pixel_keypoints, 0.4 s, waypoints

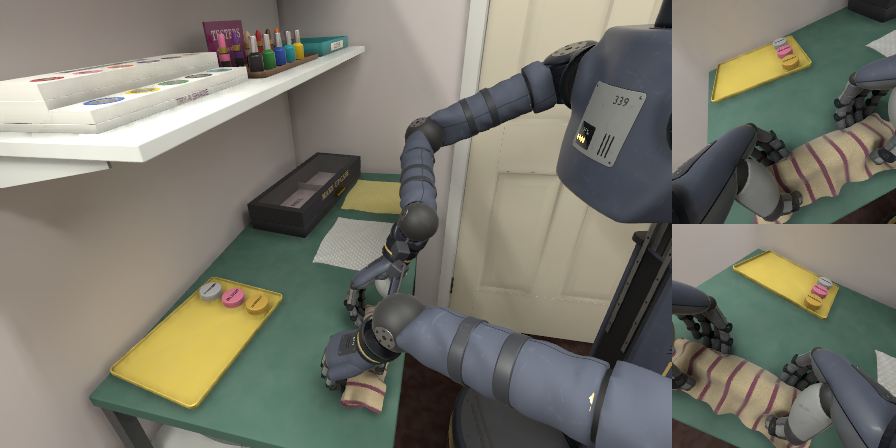R 76 194 728, 13 97 19, -93 5 36, 48, tips 15 15 124, 21 78 126, 4 79 125, -12 80 121, -28 81 110. L 44 252 630, 29 69 67, 93 -4 -36, 48, tips 15 -16 124, 21 -78 125, 4 -79 126, -13 -77 122, -28 -79 110. Base. Camera 1021, -6 -86 -50

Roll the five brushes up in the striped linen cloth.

R518555512553633489520641502t500497501i500503500m500504500r500501500l501503500 L489659514543705487506710503t500503501i500497500m500497500r500494500l500495500 B500500500
